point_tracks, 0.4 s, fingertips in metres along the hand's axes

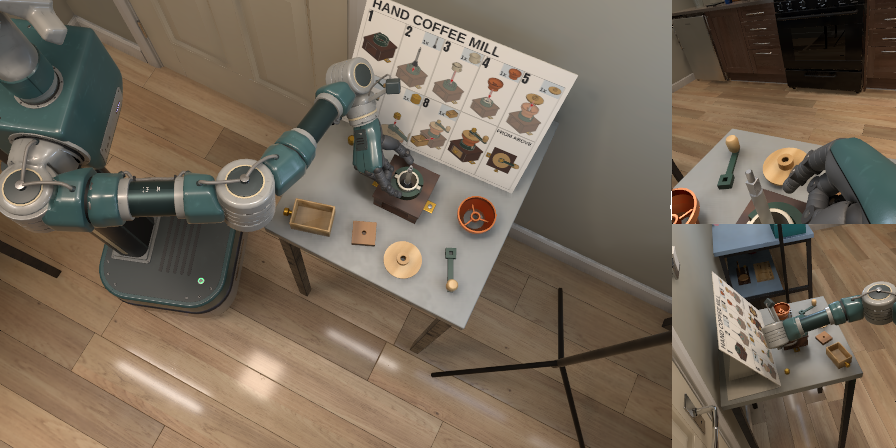R 134 -97 1260, 68 44 59, -34 90 -28, 40, tips 15 10 124, 15 86 125, 6 44 71, -10 41 62, -22 40 57. Base. Camera 1283, -2 -29 -96
0: (362.4, 144.4, 1.190)
1: (406.1, 161.8, 1.268)
2: (397.0, 187.9, 1.251)
3 thumb: (0.015, 0.010, 0.124)
4 index: (0.015, 0.086, 0.125)
5 middle: (0.006, 0.044, 0.071)
6 ring: (-0.010, 0.041, 0.062)
7 little: (-0.022, 0.040, 0.057)
base: (0.000, 0.000, 0.000)

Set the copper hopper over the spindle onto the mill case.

0: (358.0, 136.4, 1.137)
1: (405.1, 145.3, 1.222)
2: (395.4, 184.9, 1.197)
3 thumb: (0.015, -0.008, 0.124)
4 index: (0.015, 0.102, 0.125)
5 middle: (0.006, 0.044, 0.073)
6 ring: (-0.010, 0.040, 0.066)
7 little: (-0.022, 0.040, 0.059)
